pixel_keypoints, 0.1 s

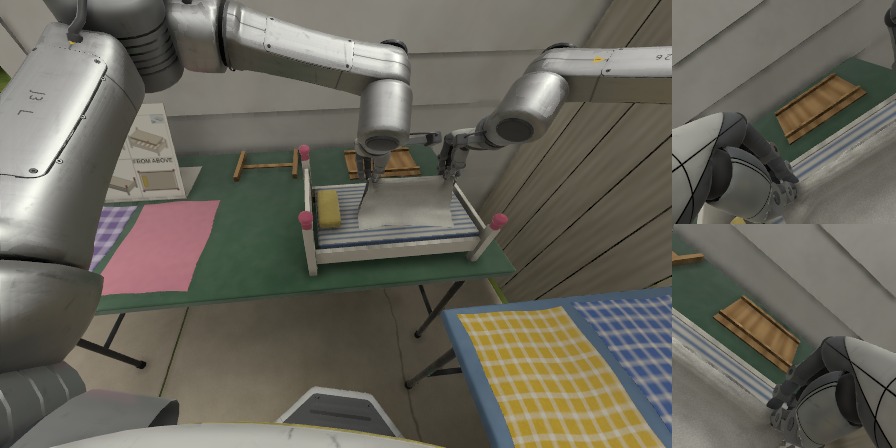R 278 -123 592, 5 64 76, -9 -76 64, 0, tips 19 51 131, 27 62 136, 6 57 135, -11 53 131. L 92 -109 578, 6 63 77, 8 77 -64, 0, tips 19 -53 131, 24 -64 137, 6 -64 134, -11 -58 131. Base. Head 6 48. Camera 568, 0 -67 -75

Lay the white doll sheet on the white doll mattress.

R624360525609430522606422521t503525486i494477490m499490495r500500500 L538367529535437524534429524t502478487i497525489m500506498 B500500500
